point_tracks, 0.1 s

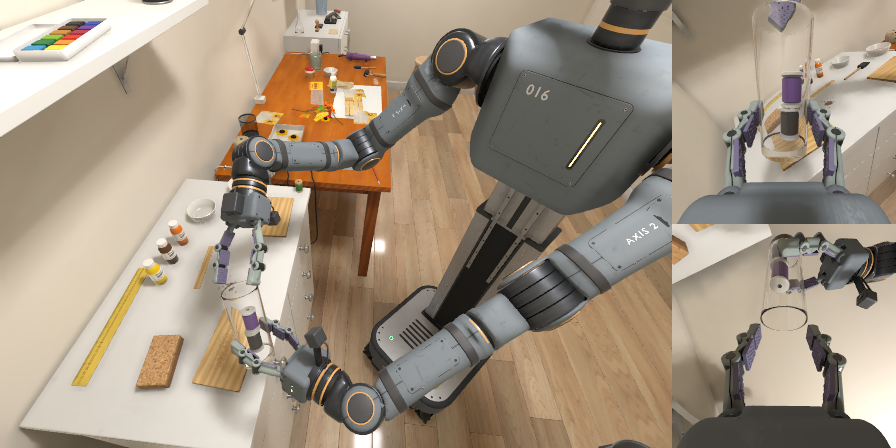R -172 90 525, -6 97 -25, 92 -4 -39, 62. L -152 208 558, -85 -33 40, 51 -35 79, 60. Camera 743, 2 -67 -74
0: (245.5, 208.8, 0.556)
1: (218.1, 273.9, 0.541)
2: (255.1, 275.1, 0.509)
10: (305.6, 369.9, 0.510)
11: (267.6, 322.5, 0.590)
12: (236.4, 350.1, 0.527)

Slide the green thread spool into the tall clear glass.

0: (243.4, 200.5, 0.551)
1: (215.5, 265.9, 0.536)
2: (252.8, 266.6, 0.504)
10: (305.7, 369.7, 0.510)
11: (266.0, 323.7, 0.586)
12: (238.6, 348.0, 0.530)
